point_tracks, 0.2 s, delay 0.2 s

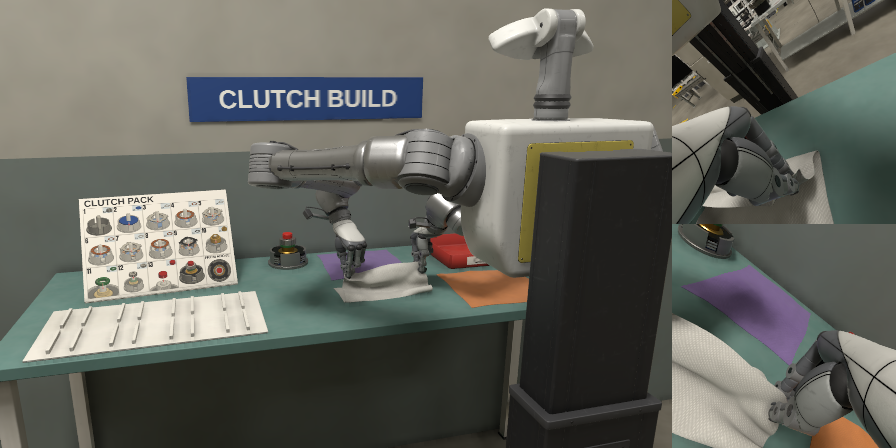R 246 125 1516, 1 97 25, -23 -24 94, 0, tips 17 40 135, 25 53 135, 7 54 136, -11 46 60. L 34 139 1466, 0 97 25, -55 -20 81, 0, tips 17 -43 135, 18 -55 135, 7 -49 68, -11 -46 60. Base. Camera 564, 0 -97 -25
0: (420.2, 226.0, 1.487)
1: (420.5, 266.8, 1.507)
2: (417.8, 264.7, 1.526)
3: (0.017, 0.040, 0.135)
4: (0.025, 0.053, 0.135)
5: (0.007, 0.054, 0.136)
6: (-0.011, 0.046, 0.060)
10: (347.3, 231.1, 1.436)
11: (345.1, 271.1, 1.474)
12: (349.2, 273.1, 1.458)
13: (0.017, -0.043, 0.135)
14: (0.018, -0.055, 0.135)
15: (0.007, -0.049, 0.068)
16: (-0.011, -0.046, 0.060)
base: (0.000, 0.000, 0.000)

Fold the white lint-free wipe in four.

0: (417.6, 231.2, 1.507)
1: (417.6, 271.3, 1.528)
2: (415.1, 269.1, 1.546)
3: (0.019, 0.055, 0.131)
4: (0.024, 0.046, 0.133)
5: (0.006, 0.047, 0.132)
10: (345.0, 236.5, 1.456)
11: (342.8, 275.7, 1.494)
12: (346.7, 277.7, 1.478)
13: (0.019, -0.059, 0.130)
14: (0.021, -0.043, 0.130)
15: (0.007, -0.048, 0.068)
